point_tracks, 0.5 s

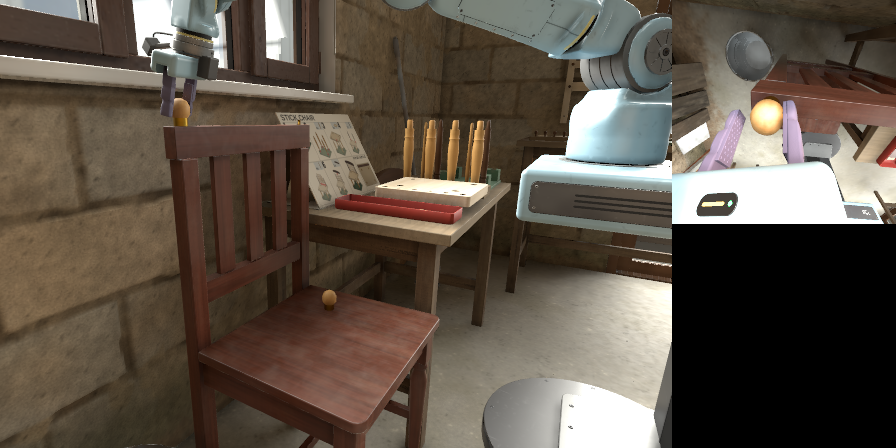R -265 -203 707, -25 91 32, 21 -27 94, 47. Camera 892, 1 -97 -25
0: (193.2, 34.6, 0.669)
1: (172.9, 107.5, 0.676)
2: (194.3, 107.3, 0.739)

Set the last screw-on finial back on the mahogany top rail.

0: (208.5, 9.2, 0.661)
1: (186.8, 83.0, 0.661)
2: (206.9, 84.9, 0.735)
